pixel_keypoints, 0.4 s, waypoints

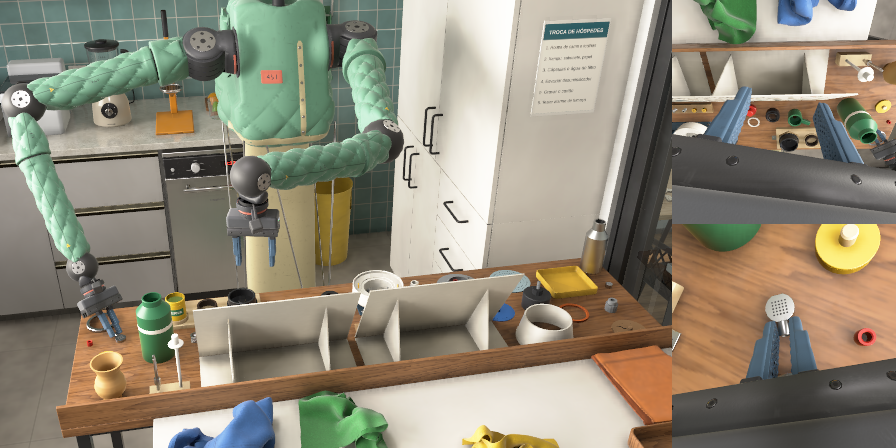R -638 310 2057, 45 90 1, -69 35 -64, 12. L -183 81 1618, -1 88 48, -100 -3 3, 64. Base. Camera 2081, 1 -88 -48

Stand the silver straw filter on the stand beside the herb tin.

R261601499284654498276659500 L417482500 B500500500
